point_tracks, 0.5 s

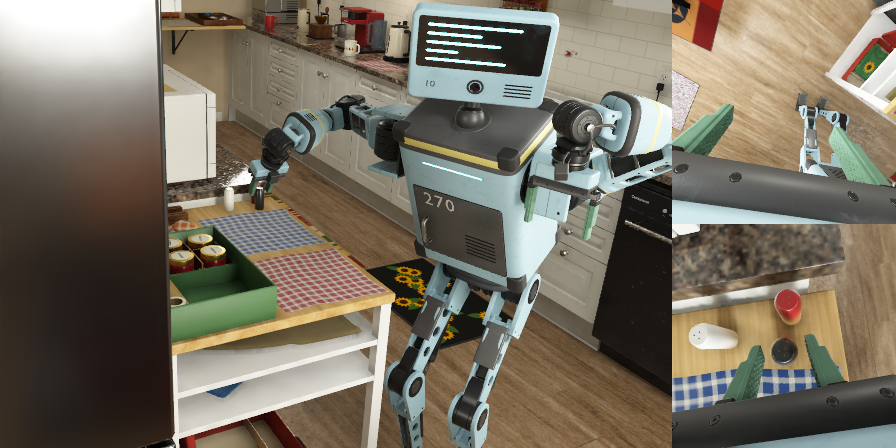R -238 -107 2242, -34 62 71, 82 -18 55, 47. L 437 1 1419, -6 92 39, -77 -29 57, 110. Base. Camera 848, 6 -92 -39
0: (269.6, 162.6, 2.157)
1: (249.5, 190.4, 2.223)
2: (268.4, 187.2, 2.260)
10: (567.3, 165.6, 1.372)
11: (525.8, 213.9, 1.456)
12: (587.7, 233.2, 1.381)
base: (0.000, 0.000, 0.000)

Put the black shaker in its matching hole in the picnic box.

0: (269.3, 162.9, 2.159)
1: (254.8, 189.7, 2.236)
2: (262.5, 188.4, 2.251)
10: (567.3, 165.6, 1.372)
11: (525.8, 213.9, 1.456)
12: (587.8, 233.1, 1.381)
